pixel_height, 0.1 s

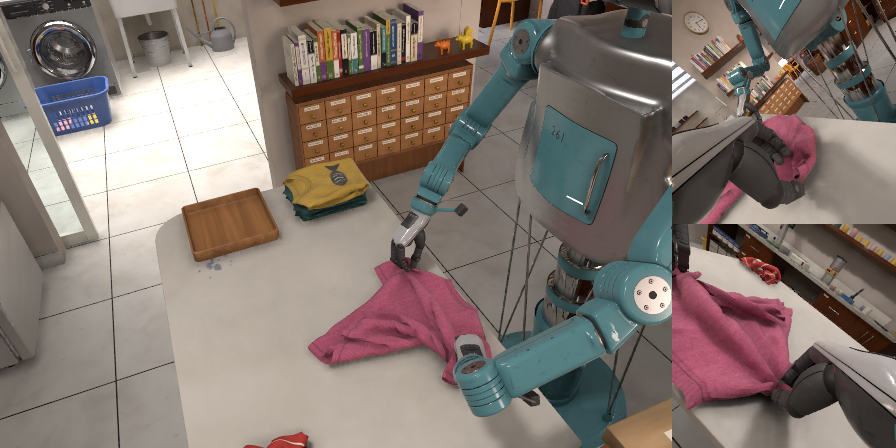R 123 874 950, 8 99 -13, -87 1 -48, 0, tips 16 43 122, 17 57 125, 4 52 122. L 196 866 631, 1 97 25, -2 25 -97, 38, tips 15 -20 124, 21 -74 125, 4 -72 125. Base. Camera 899, -4 61 79, 100 7 0

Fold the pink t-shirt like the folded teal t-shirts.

R410264025t502521490i503482493m501496498 L466370033496500500501t500501500i500500501m500499500 B500500500
